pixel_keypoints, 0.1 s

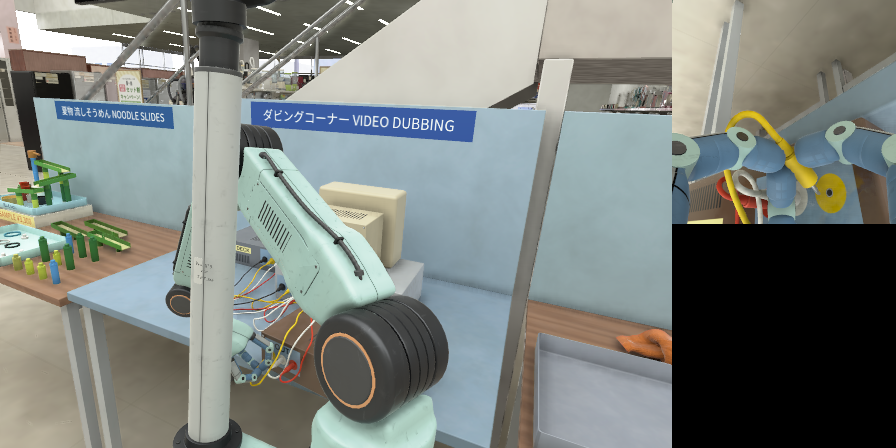R -171 337 918, 53 77 35, 28 -55 79, 5, tips 0 -8 131, 13 8 132, -8 3 131. Base. Camera 622, 4 -96 -29

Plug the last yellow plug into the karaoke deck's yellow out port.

R397662512427719513430710507t500507495i488492491m509498494 B500500500
